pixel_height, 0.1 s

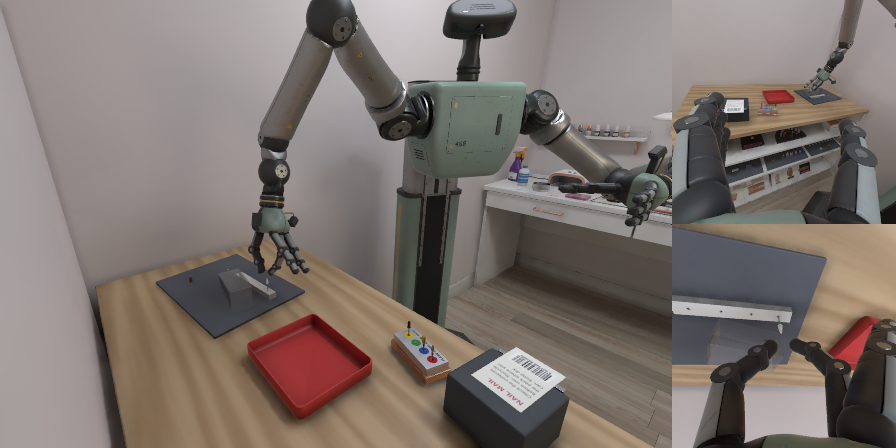R -175 366 724, -10 94 -31, 87 -8 -49, 13, tips 0 -17 145, 23 99 133, 0 14 147, -23 103 129. L 543 187 663, -97 7 -25, -25 -6 97, 126, tips 0 76 145, 23 -74 147, 0 -74 147, -23 -74 147. Base. Camera 453, 0 33 94, 100 1 0

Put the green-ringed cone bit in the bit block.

R266268083500500500501t500500500i500503497m500500500r500500500 L598198267500500500500
